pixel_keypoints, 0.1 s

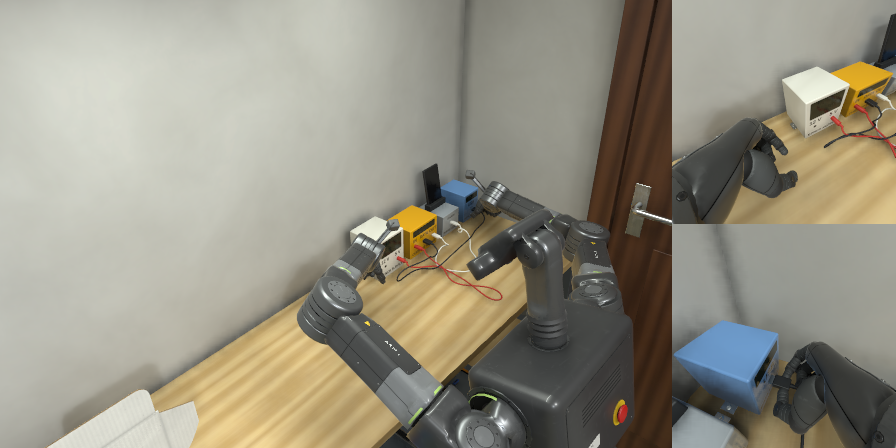R 460 -36 1901, -33 52 79, 69 -44 58, 4, tips 16 32 107, 19 58 108, 7 45 63, -10 43 56, -22 42 51. L 106 138 1532, 46 61 64, 59 33 -74, 15, tips 15 -26 125, 15 -68 126, 6 -43 74, -10 -41 66, -22 -39 60. Base. Camera 1012, -7 -85 -52

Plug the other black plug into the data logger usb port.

R657452500635483501638480499t503513492i504482489m500500500r499500500l501499501 L519537500544581498534571502t500500500i500500500m500500500r500500500l500500500 B500500500
